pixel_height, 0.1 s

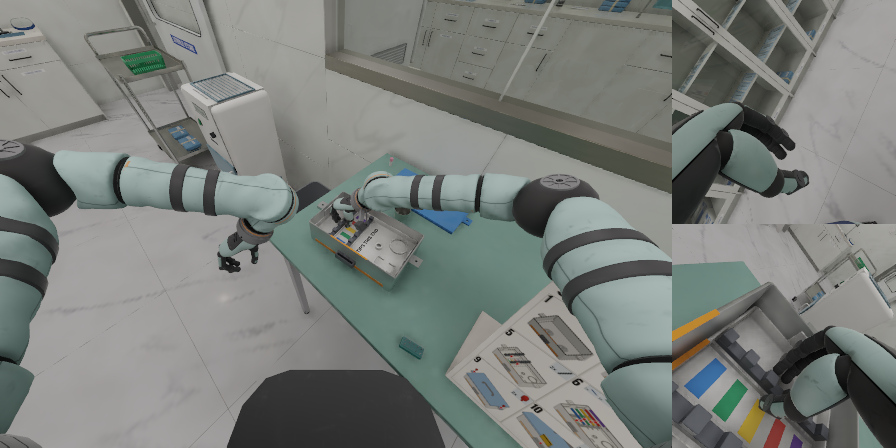R 18 530 430, 1 100 2, -80 -1 61, 24, tips 12 21 105, 17 57 105, 4 57 105. L -204 448 247, 0 100 0, 94 0 34, 24, tips 12 -21 105, 18 -57 105, 4 -57 105. Base. Head 0 44. Camera 582, 0 78 62, 100 0 0

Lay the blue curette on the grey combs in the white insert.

R341220059500500500499t500500500i500500500m500501500 L244261134500500500499t500500500i500500500m500500500 B500500500
